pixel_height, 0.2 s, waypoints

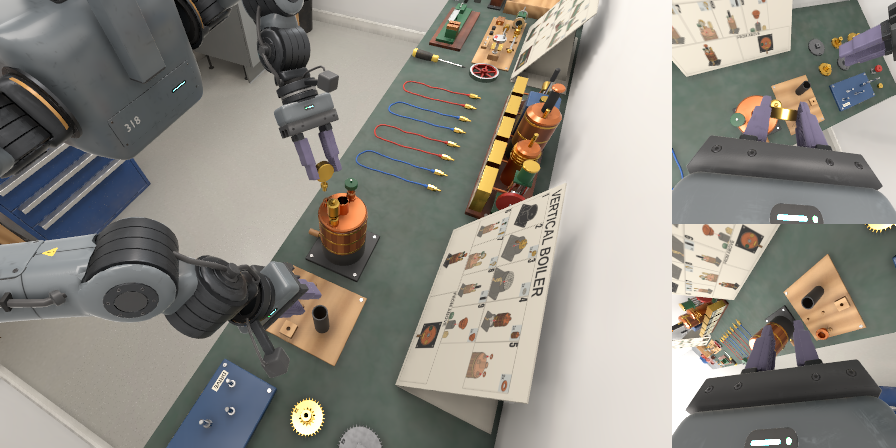R -64 531 221, 41 85 33, -72 53 -46, 28. L -33 466 443, 29 75 -60, -84 -10 -53, 36. Base. Camera 779, -2 82 57, 100 2 0

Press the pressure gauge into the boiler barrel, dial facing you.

R303304249473488490500 L324170285509473503490 B500500500
